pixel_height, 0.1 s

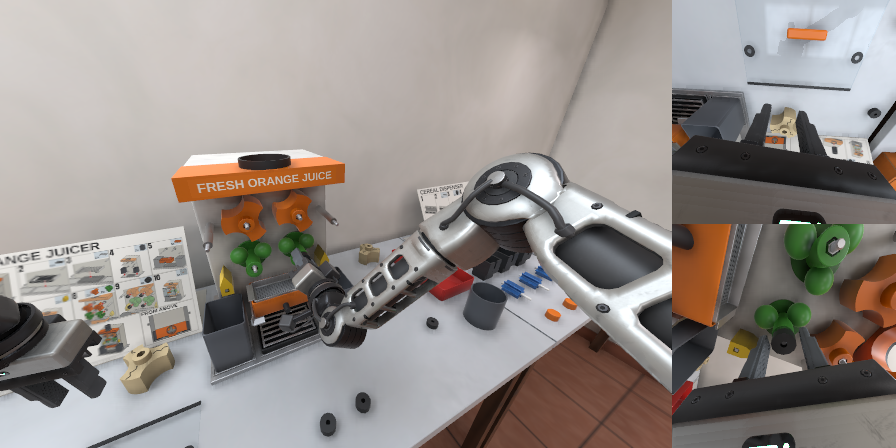R -77 302 447, -42 -1 91, -57 -77 -28, 42. L -369 348 187, -2 99 15, -97 2 -24, 36. Base. Camera 541, 0 42 91, 100 0 0

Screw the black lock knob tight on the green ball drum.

R303258240499500501460 L074390193
